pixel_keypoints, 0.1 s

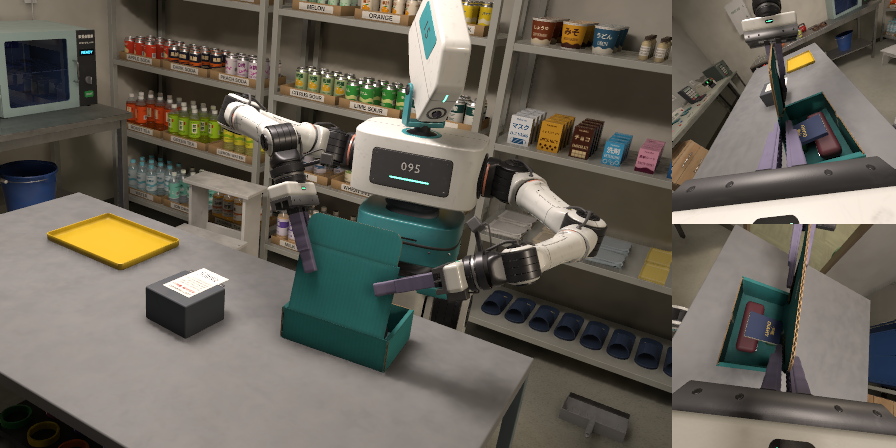R -48 82 1279, 25 97 -5, -37 4 -93, 8. L 87 121 1224, -90 20 39, 39 -3 92, 7. Base. Camera 718, 9 -92 -37

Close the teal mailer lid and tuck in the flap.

R462474507480561509471562498 L606579506547594500543596506 B500500500
